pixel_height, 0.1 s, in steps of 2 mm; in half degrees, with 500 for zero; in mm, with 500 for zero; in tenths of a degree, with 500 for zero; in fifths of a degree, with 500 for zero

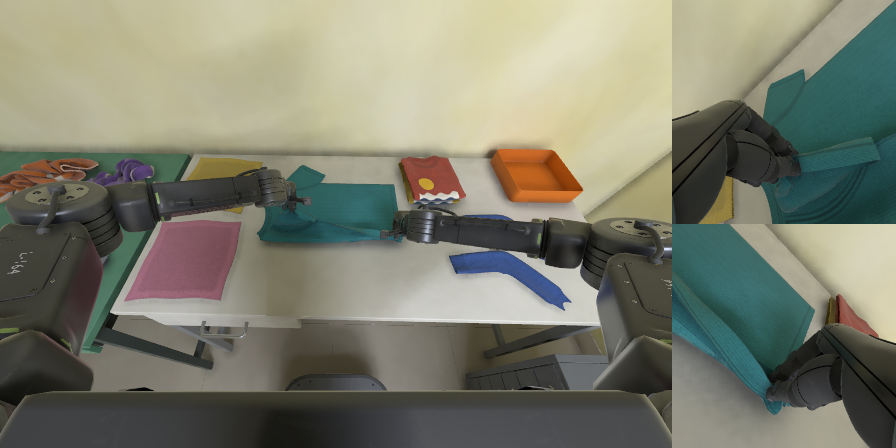R 177 614 401, 0 100 -1, 2 1 100, 0, tips 14 33 106, 19 44 106, 5 43 106, -11 38 103, -23 40 92. L -127 559 459, 0 100 0, -2 0 -100, 0, tips 13 -34 106, 18 -45 106, 2 -41 107, -11 -38 103, -23 -40 92. Base. Head 0 54. Camera 1431, 0 81 58, 100 0 0

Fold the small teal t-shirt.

R395232406500500500500t506543472i496474485m499488493r500500500l500501500 L293205425501500500501t506457472i497525487m503514492r500500500l500500500 B500500500
